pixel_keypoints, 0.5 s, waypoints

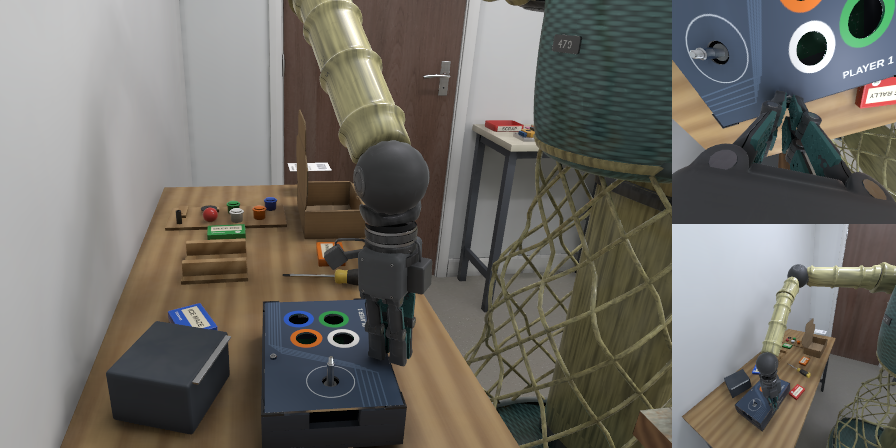R 72 161 704, 3 93 35, 49 -32 81, 7. Base. Camera 495, 3 -92 -38

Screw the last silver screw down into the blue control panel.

R548559496536685504551685475 B500500500
